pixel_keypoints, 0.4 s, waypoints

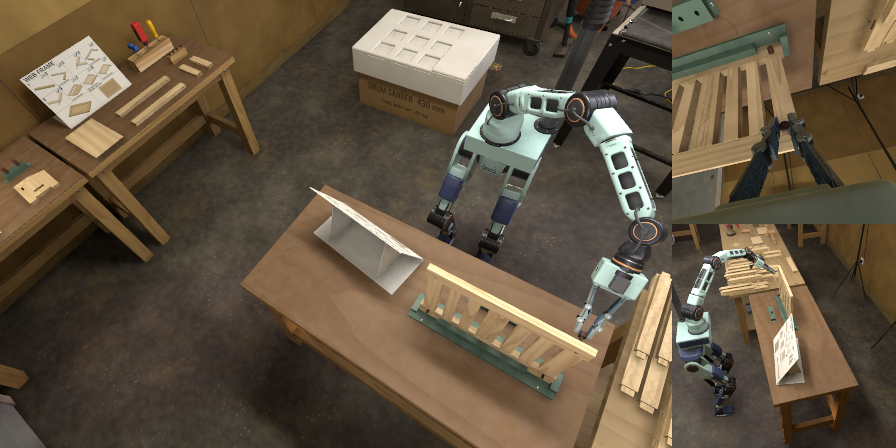R 643 269 998, -33 89 30, 81 43 -39, 17. Base. Camera 1353, -11 -55 -83

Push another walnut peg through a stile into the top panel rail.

R771598498742653495750660501 B500500500
